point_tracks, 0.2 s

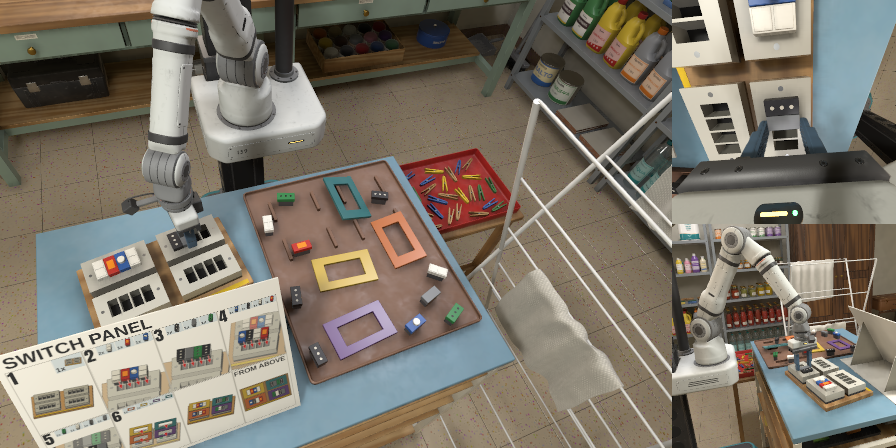R -336 23 1008, -10 58 81, -52 -72 46, 44. Base. Camera 1779, 10 -58 -81
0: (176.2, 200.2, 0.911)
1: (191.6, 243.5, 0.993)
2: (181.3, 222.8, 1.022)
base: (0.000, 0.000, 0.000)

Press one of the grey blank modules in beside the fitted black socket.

0: (176.3, 200.0, 0.910)
1: (192.8, 245.0, 0.991)
2: (180.8, 220.7, 1.025)
